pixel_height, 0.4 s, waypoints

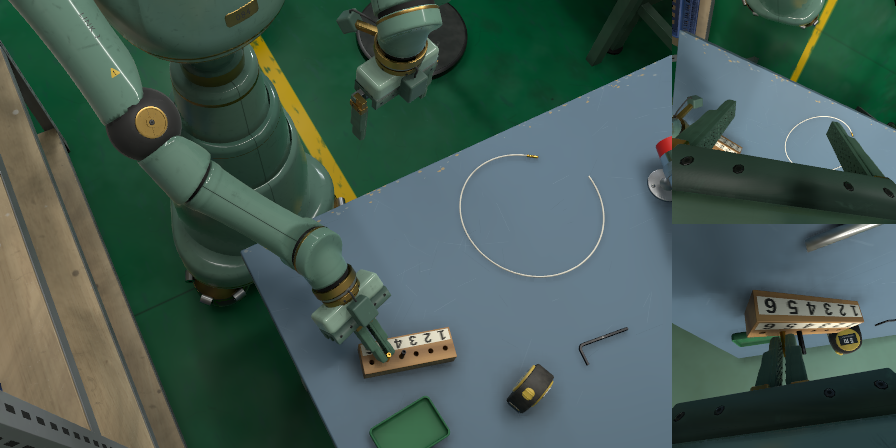R 94 1026 259, 54 63 -56, 71 1 70, 6. L 98 833 576, 0 100 0, 78 0 63, 110. Camera 1079, 2 91 42, 100 -2 0

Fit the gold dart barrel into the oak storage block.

R381350052500500500515 L389109246
